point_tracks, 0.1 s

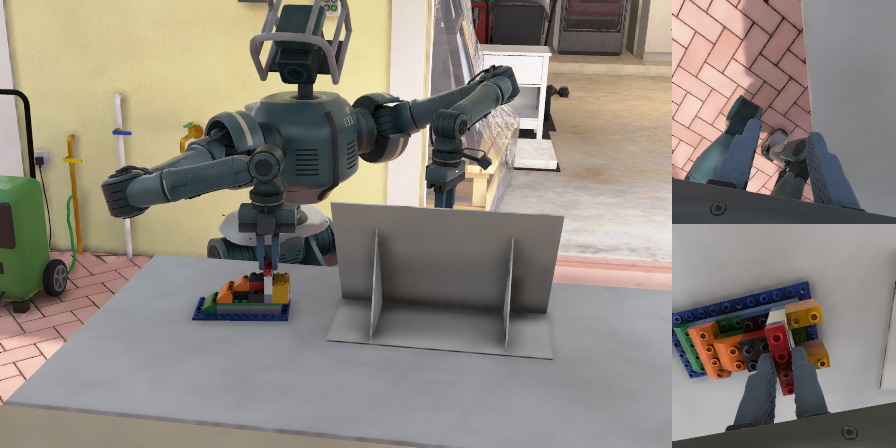R -135 79 1690, -1 94 33, 100 1 -1, 15. L 245 -21 1911, -1 94 33, -51 28 -81, 40. Base. Camera 737, 1 -94 -33
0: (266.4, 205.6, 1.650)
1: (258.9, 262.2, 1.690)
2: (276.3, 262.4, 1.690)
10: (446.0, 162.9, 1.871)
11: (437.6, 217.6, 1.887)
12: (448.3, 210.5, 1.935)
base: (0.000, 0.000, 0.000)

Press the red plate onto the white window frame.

0: (266.5, 209.4, 1.653)
1: (262.7, 266.0, 1.692)
2: (272.6, 266.1, 1.692)
10: (446.1, 163.0, 1.871)
11: (437.6, 217.7, 1.887)
12: (448.3, 210.6, 1.935)
